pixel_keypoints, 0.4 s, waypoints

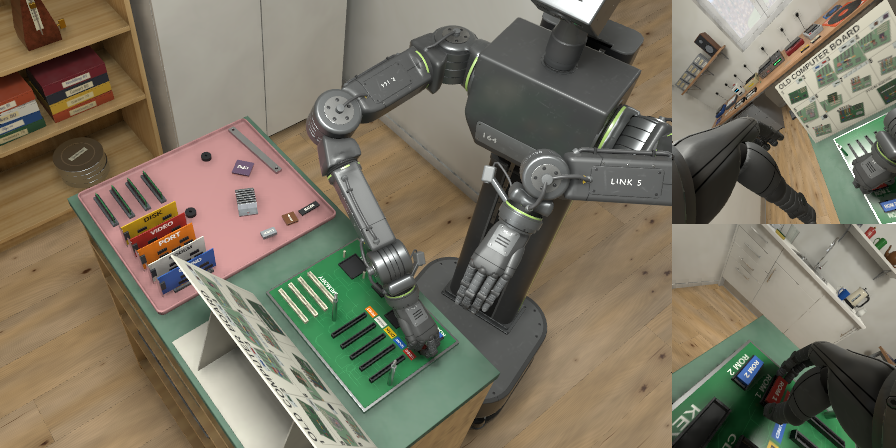R 165 233 1326, -3 62 78, 63 62 -47, 34, tips 13 15 105, 20 62 105, 5 61 105, -8 35 51, -18 34 46. L 226 89 1061, -4 62 78, 61 -60 52, 81, tips 13 10 103, 18 -89 104, 3 -90 105, -11 -90 102, -24 -88 86. Base. Camera 1202, 4 -63 -78

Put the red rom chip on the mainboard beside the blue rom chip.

R589627501571658502592690500t500498500i500502500m500503500r500500500l500500500 L657513500 B500500500
